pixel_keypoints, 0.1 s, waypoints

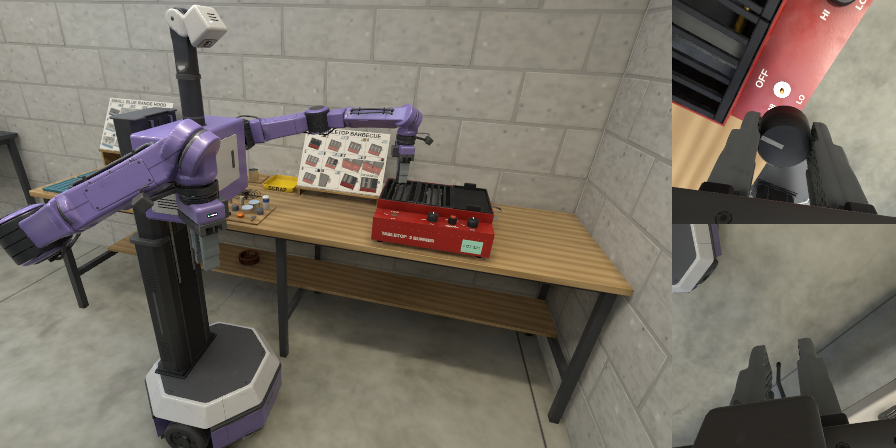R -241 65 688, -3 90 43, 67 34 -66, 24. L 237 -170 1332, -3 90 44, 6 45 -89, 38. Base. Camera 682, 4 -90 -43

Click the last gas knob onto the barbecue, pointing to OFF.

R363462503 L563409525561459528557452520
